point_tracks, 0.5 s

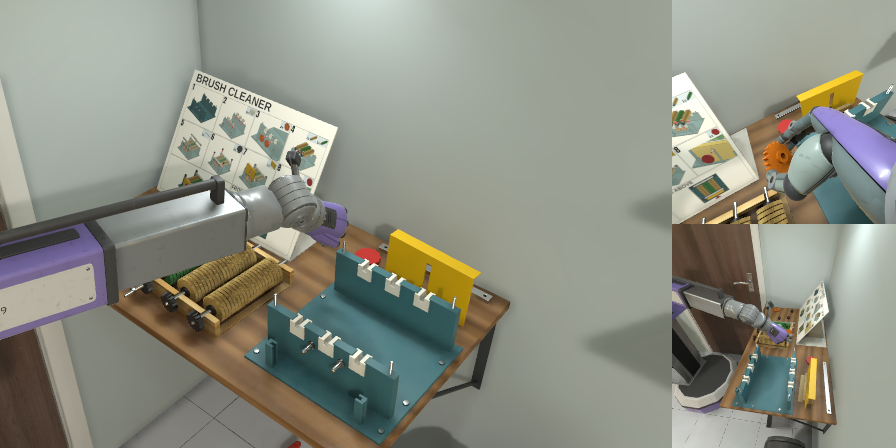R -42 -4 1325, -37 15 92, 92 14 35, 36, tips 15 19 121, 24 70 123, 6 71 123, -8 28 65, -17 31 57. Base. Camera 955, 5 -81 -59
0: (336.6, 210.1, 1.215)
1: (298.6, 218.7, 1.315)
2: (326.5, 222.8, 1.335)
3: (0.015, 0.019, 0.121)
4: (0.024, 0.070, 0.123)
5: (0.006, 0.071, 0.123)
6: (-0.008, 0.028, 0.065)
7: (-0.017, 0.031, 0.057)
base: (0.000, 0.000, 0.000)

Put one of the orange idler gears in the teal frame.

0: (321.6, 260.6, 1.129)
1: (296.1, 229.7, 1.230)
2: (313.0, 243.3, 1.247)
3: (0.016, 0.035, 0.117)
4: (0.023, 0.062, 0.122)
5: (0.006, 0.062, 0.120)
6: (-0.008, 0.028, 0.063)
